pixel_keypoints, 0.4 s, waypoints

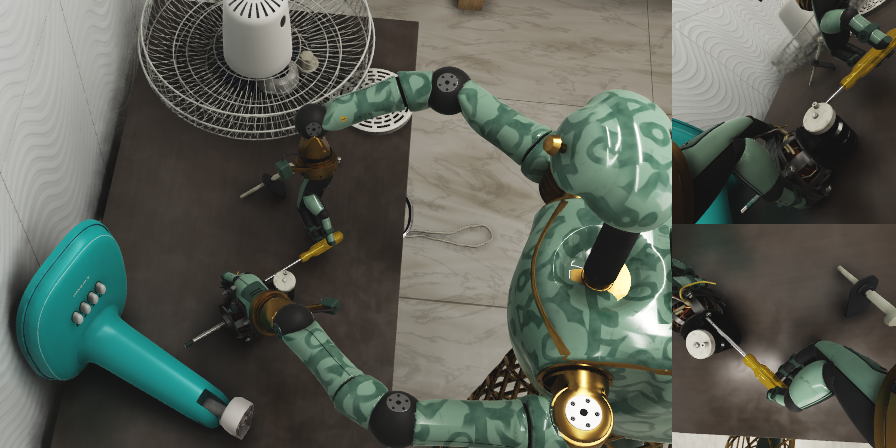R -14 26 1795, 39 92 -1, -38 18 91, 9, tips 13 27 104, 18 48 105, 2 48 104. L -134 127 1735, -16 40 90, 60 76 -23, 71, tips 4 1 104, 18 -85 106, 3 -81 105. Camera 1615, 3 -50 -86

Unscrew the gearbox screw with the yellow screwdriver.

R462420500494521502489524498t506540476i498471483m501490495 L420583502428650503400594501t510452490i499531502m500517499
